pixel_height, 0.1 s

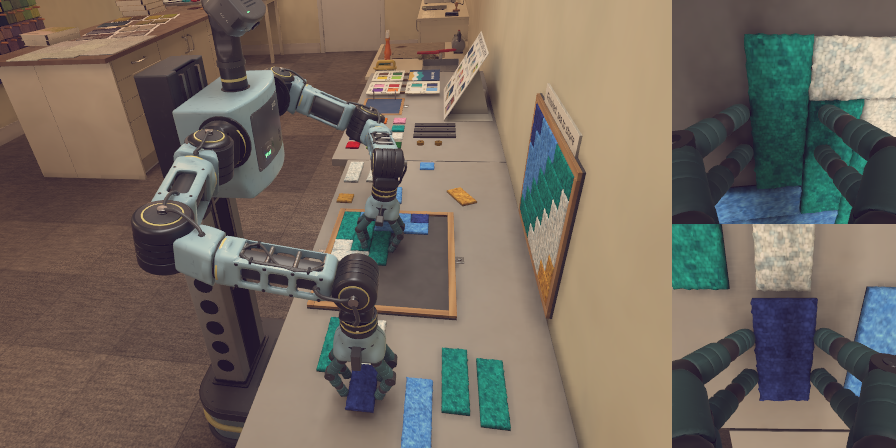R -1 667 544, 0 100 0, 99 0 -16, 43, tips 19 -29 131, 19 30 131, -19 30 131, -19 -30 131. L 61 685 992, -11 99 3, -98 -11 18, 51, tips 19 33 131, 19 -34 131, -19 -34 131, -19 34 131. Base. Camera 711, -4 53 85, 100 7 0

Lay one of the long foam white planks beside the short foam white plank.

R372353060500501500485t500503499i500494499m500495499r500505499 L378234045500500500501t500499500i500500500m500500500r500500500 B500500500
